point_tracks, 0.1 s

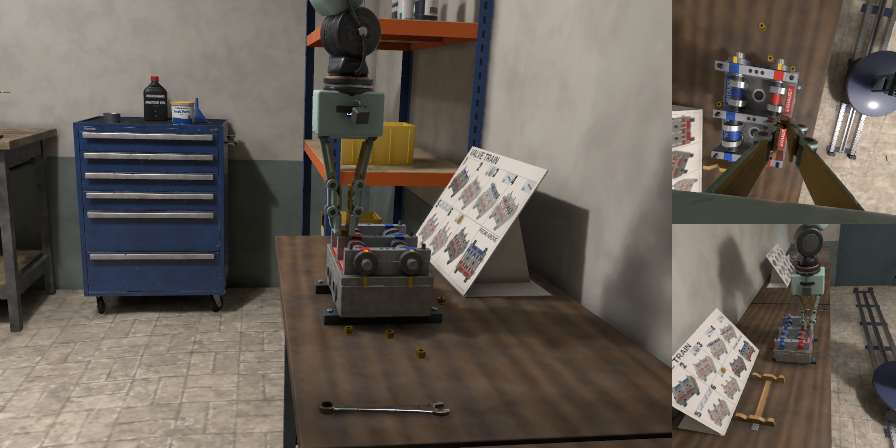R 15 -3 1143, -3 97 23, -99 1 -15, 12. Base. Camera 427, 3 -97 -23
0: (345.0, 157.3, 1.115)
1: (351.3, 221.3, 1.145)
2: (334.4, 221.4, 1.140)
base: (0.000, 0.000, 0.000)

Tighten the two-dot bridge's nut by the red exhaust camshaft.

0: (344.9, 162.9, 1.116)
1: (347.9, 226.9, 1.144)
2: (337.2, 226.6, 1.144)
